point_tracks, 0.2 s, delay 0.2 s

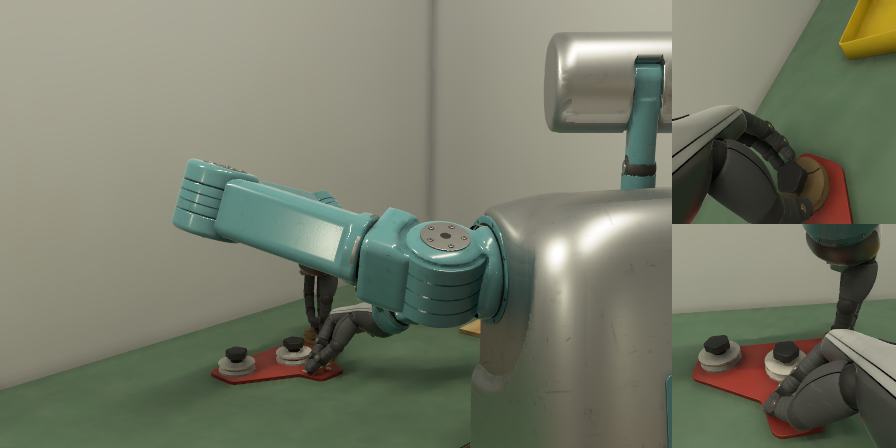R -34 214 1410, -63 78 -3, -32 -22 92, 0, tips 18 42 124, 17 50 125, 6 45 63. L -26 159 1540, 0 97 23, 23 23 -95, 41, tips 15 -19 124, 24 -75 125, 6 -74 125. Base. Camera 550, -1 -97 -23
0: (361.8, 302.3, 1.414)
1: (314.3, 366.5, 1.401)
2: (310.5, 361.8, 1.419)
3: (0.018, 0.042, 0.124)
4: (0.017, 0.050, 0.125)
5: (0.006, 0.045, 0.063)
10: (318.9, 249.1, 1.512)
11: (323.4, 325.0, 1.511)
12: (315.4, 313.1, 1.569)
13: (0.015, -0.019, 0.124)
14: (0.024, -0.075, 0.125)
15: (0.006, -0.074, 0.125)
base: (0.000, 0.000, 0.000)

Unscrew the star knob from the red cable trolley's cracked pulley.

0: (361.6, 306.1, 1.416)
1: (314.8, 370.6, 1.403)
2: (310.9, 365.9, 1.422)
3: (0.020, 0.075, 0.106)
4: (0.025, 0.016, 0.105)
10: (317.6, 248.8, 1.514)
11: (314.5, 323.3, 1.520)
12: (322.9, 314.0, 1.564)
13: (0.015, -0.024, 0.124)
14: (0.024, -0.067, 0.125)
15: (0.006, -0.066, 0.125)
